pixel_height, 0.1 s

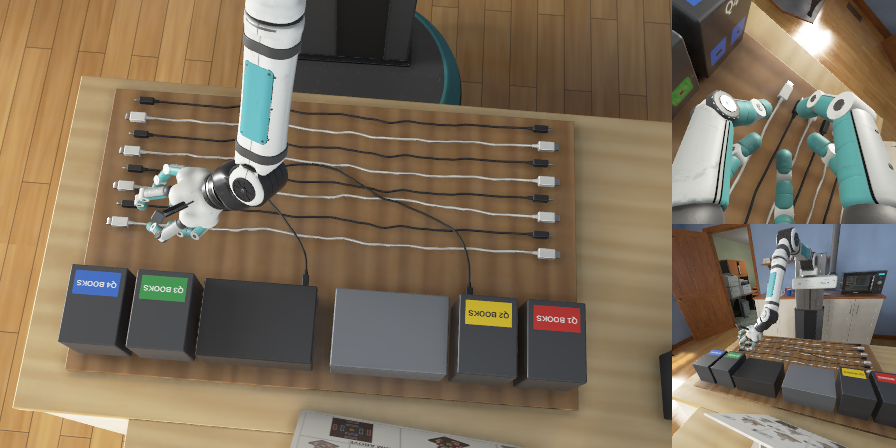R -295 1306 457, -72 69 4, 26 22 94, 50, tips 0 -33 147, 32 -10 146, 20 27 146, -19 27 147, -32 -10 146. Base. Camera 1412, 0 95 31, 100 0 0

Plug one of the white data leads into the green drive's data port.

R155212088500503500501t500500500i501500500m500500500r500500500l499500500
